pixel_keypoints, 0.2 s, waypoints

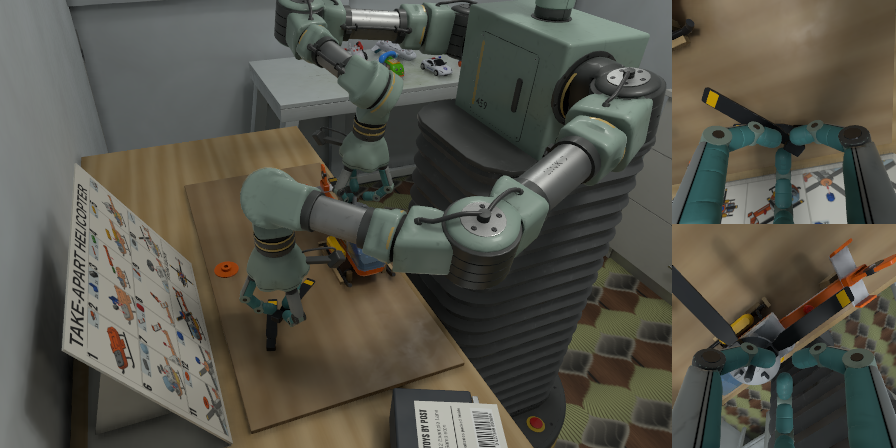R 42 -55 1033, -11 74 66, 72 -40 57, 22, tips 0 -19 132, 16 9 132, -16 10 132. L -87 146 852, 1 77 63, 54 53 -65, 14, tips 0 16 133, 11 -6 131, -15 -9 132. Base. Camera 686, 2 -81 -58

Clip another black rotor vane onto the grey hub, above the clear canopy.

R515366510500447508517434511t500499500i500500500m500500500 L464500540470588537471576529t500497498i500500500m503504497 B500500500
